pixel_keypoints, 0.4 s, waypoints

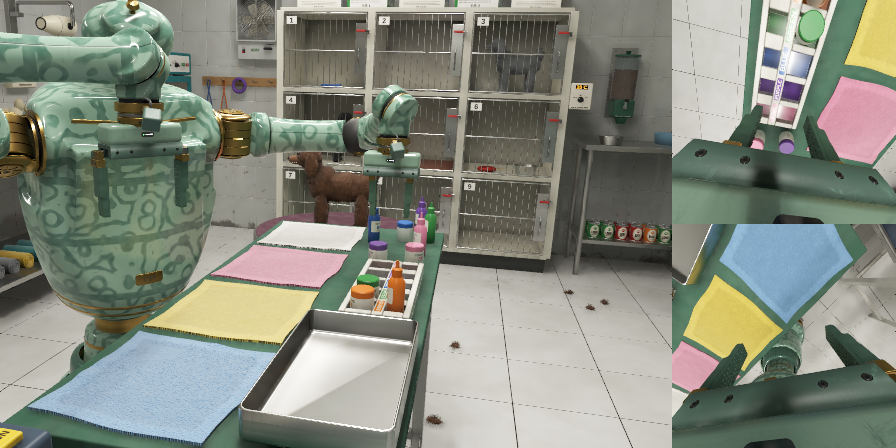R -292 -31 899, -3 97 24, -75 14 -65, 110. L 112 -28 1227, -3 97 22, -97 -8 21, 58. Base. Camera 430, 3 -97 -24

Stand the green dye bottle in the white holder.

R305349500348461500266476500 L568386570548466568583469569 B500500500
